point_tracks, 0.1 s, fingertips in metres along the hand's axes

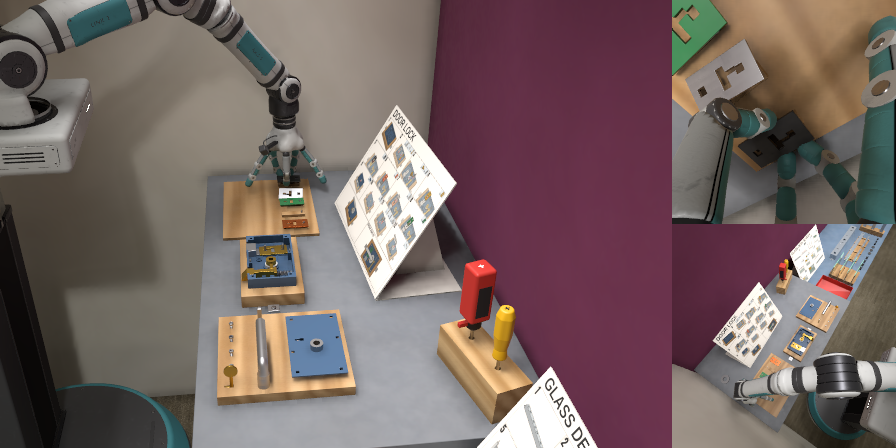R -135 -126 1892, -1 86 51, -12 -51 85, 30, tips 0 -24 146, 99 -32 141, 11 19 145, -11 20 145, -97 -32 141. Base. Camera 1713, 2 -86 -51
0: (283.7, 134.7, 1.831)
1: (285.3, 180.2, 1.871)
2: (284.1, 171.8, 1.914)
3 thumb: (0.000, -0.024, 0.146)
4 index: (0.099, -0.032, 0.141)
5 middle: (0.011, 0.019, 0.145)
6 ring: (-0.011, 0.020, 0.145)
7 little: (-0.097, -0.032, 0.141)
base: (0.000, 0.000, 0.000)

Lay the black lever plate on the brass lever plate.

0: (283.4, 128.1, 1.818)
1: (284.9, 172.8, 1.864)
2: (284.0, 166.9, 1.894)
3 thumb: (0.000, -0.004, 0.134)
4 index: (0.097, -0.031, 0.142)
5 middle: (0.007, 0.002, 0.137)
6 ring: (-0.008, 0.003, 0.138)
7 little: (-0.092, -0.030, 0.144)
